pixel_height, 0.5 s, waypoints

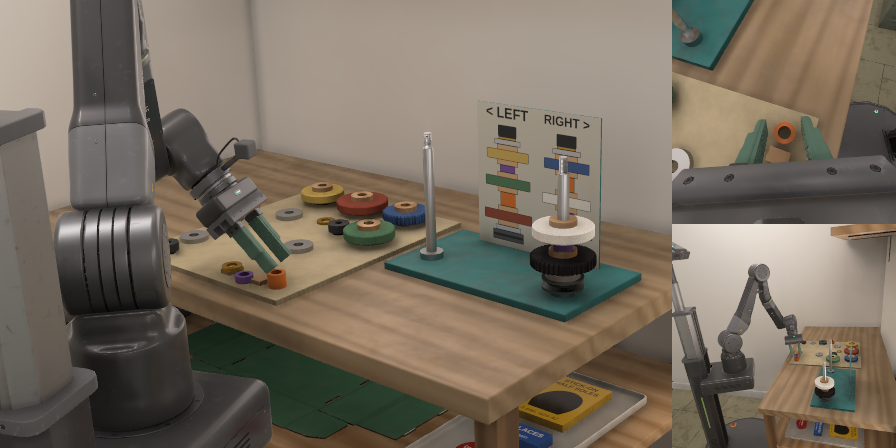R -124 563 1533, 60 77 -23, -37 0 -93, 39. Base. Camera 617, -2 32 95, 100 6 0

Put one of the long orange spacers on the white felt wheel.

R276272030 B500500500
